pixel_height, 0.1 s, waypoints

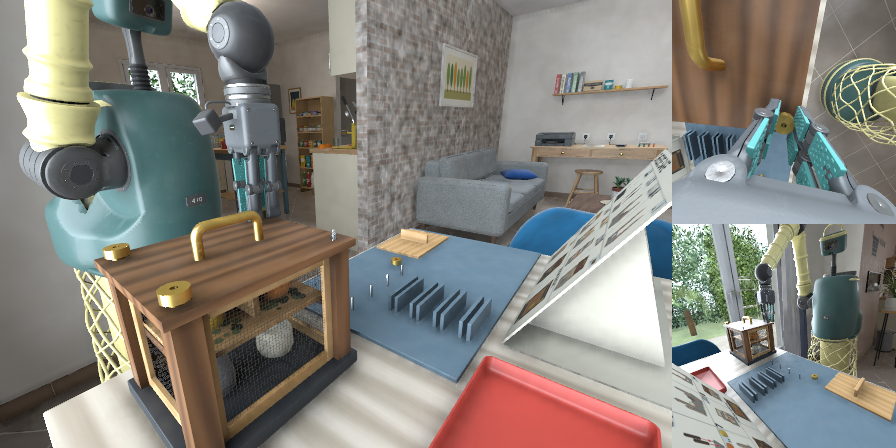R -124 115 487, 0 100 0, -62 0 78, 21. Base. Camera 328, -1 29 96, 100 3 0

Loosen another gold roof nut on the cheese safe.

R258204214500446500491 B500500500
